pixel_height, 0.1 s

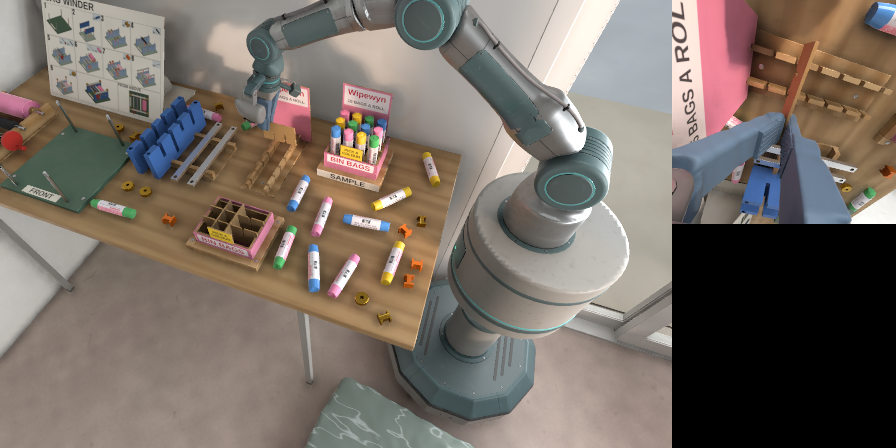R -178 726 871, -16 98 6, -34 0 -94, 2. Base. Camera 827, 2 80 59, 100 -2 0

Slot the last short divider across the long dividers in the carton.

R261114138500507500498 B500500500
